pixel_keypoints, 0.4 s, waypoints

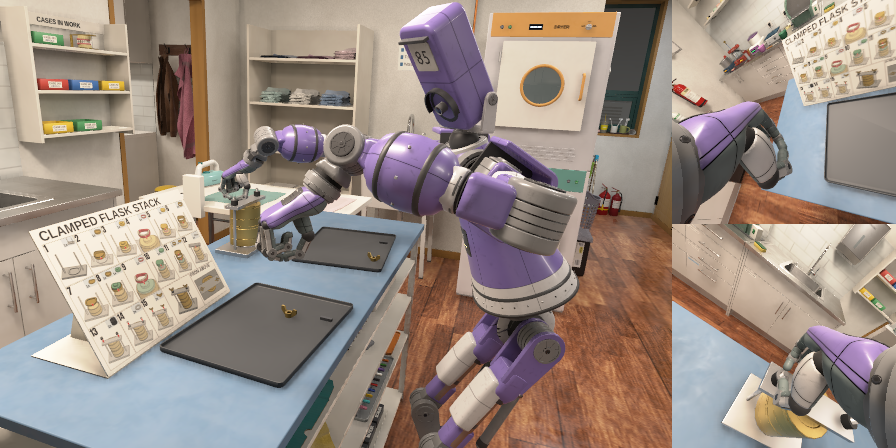R -322 -73 1498, -4 96 28, -94 -13 30, 6, tips 17 31 108, 18 60 108, 7 44 64, -10 42 58. L -91 68 805, -4 96 28, 98 -2 21, 0, tips 17 -39 106, 19 -51 108, 7 -43 68, -10 -41 61. Base. Camera 536, 4 -96 -28

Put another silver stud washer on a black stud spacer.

R397408500401465501396464499t500501499i500498499m500500500r500499501 L447455500t500498499i501502498m500500501r500500501 B500500500
